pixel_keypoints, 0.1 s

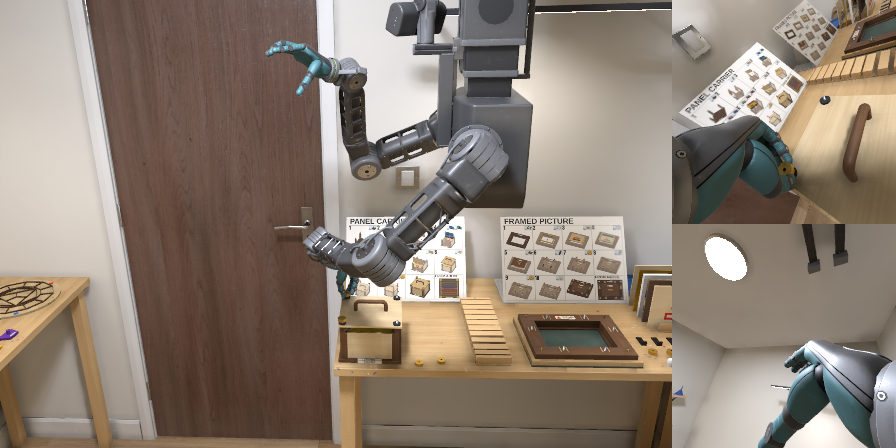R -121 -382 1490, -60 58 -54, -51 -81 -31, 96, tips 15 -12 123, 21 106 124, 4 106 125, -13 107 122. L 33 212 1852, 1 94 35, -65 27 -71, 15, tips 16 -32 124, 24 -61 125, 6 -63 124, -10 -43 56. Base. Camera 992, -3 -94 -35

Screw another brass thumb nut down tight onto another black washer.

R481241500463301500439240500t500500500 L509547502507601507513599497t499480493i499507498m500507497r500501501 B500500500
